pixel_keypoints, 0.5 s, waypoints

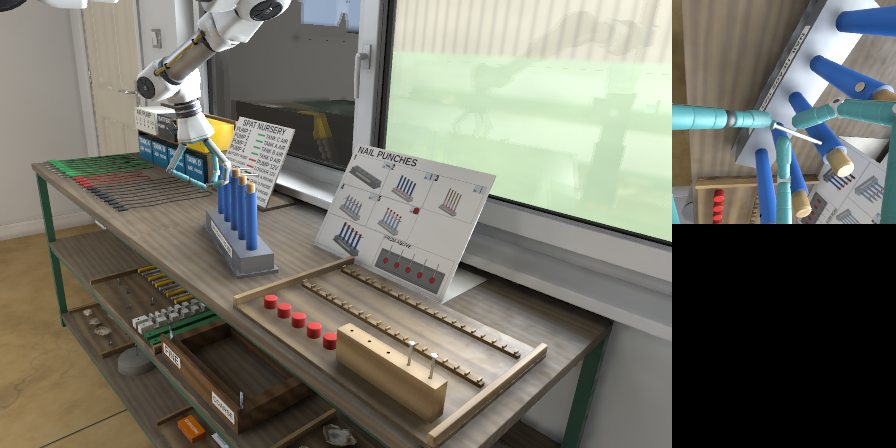R -303 -75 1220, 18 88 43, 88 -34 33, 22, tips 0 -20 167, 14 8 167, -14 7 167. Base. Camera 509, 4 -94 -34

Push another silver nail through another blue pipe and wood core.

R358389494368461497386449498t500502500i501500500m499501500 B500500500
